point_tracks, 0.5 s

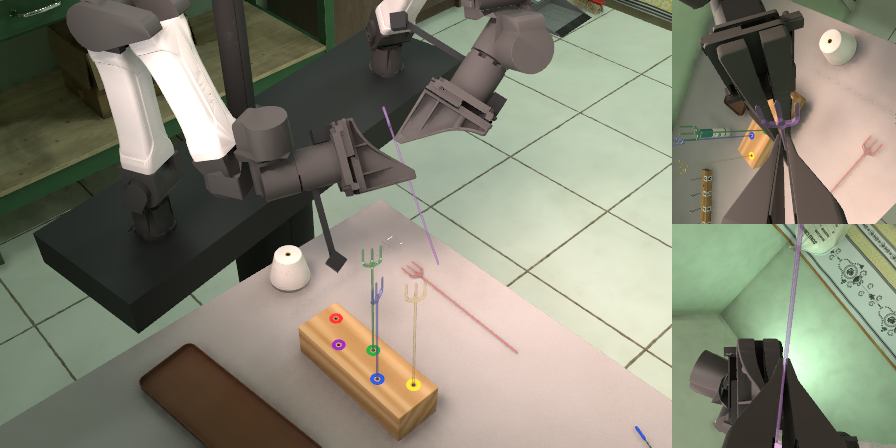R 97 -66 1065, 96 -27 13, -13 -1 99, 2. L 90 -122 1060, -53 83 15, 12 -11 99, 3. Camera 874, -3 -74 -67
0: (321.6, 197.9, 1.050)
1: (407.7, 174.5, 1.054)
2: (404.0, 175.3, 1.076)
10: (450.1, 57.0, 1.042)
11: (401.6, 133.6, 1.072)
12: (401.1, 133.5, 1.049)

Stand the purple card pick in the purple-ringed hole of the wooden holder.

0: (318.7, 198.1, 1.050)
1: (404.6, 174.7, 1.055)
2: (401.3, 175.4, 1.075)
10: (455.4, 52.4, 1.042)
11: (407.2, 129.3, 1.078)
12: (406.3, 129.0, 1.044)
